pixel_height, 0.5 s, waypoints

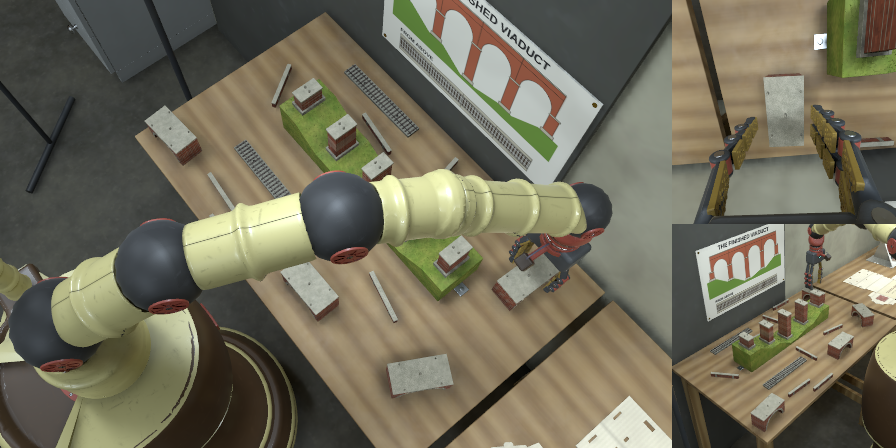R 350 1188 390, 0 100 0, -58 0 81, 70. Base. Camera 1298, -2 93 38, 100 3 0

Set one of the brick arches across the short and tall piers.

R528274065500500500500 B500500500
